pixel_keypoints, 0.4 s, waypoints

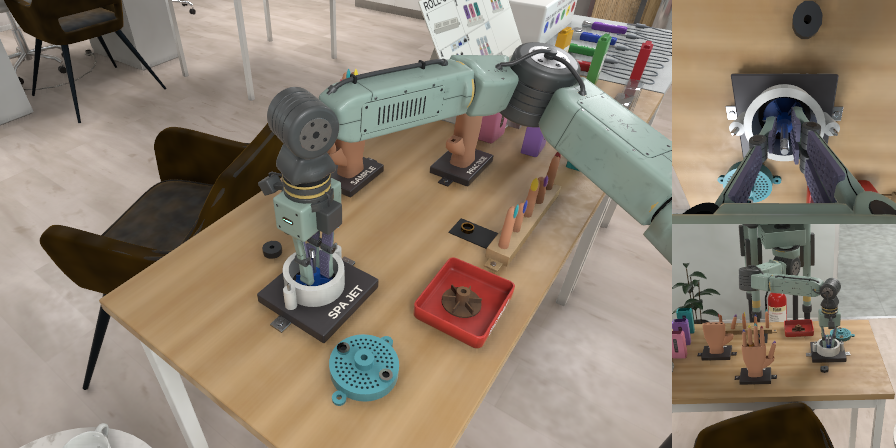R -35 67 743, 2 77 64, 62 -51 60, 17. Base. Camera 579, -3 -77 -64

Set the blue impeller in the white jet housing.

R472471500467578496486551504 B500500500
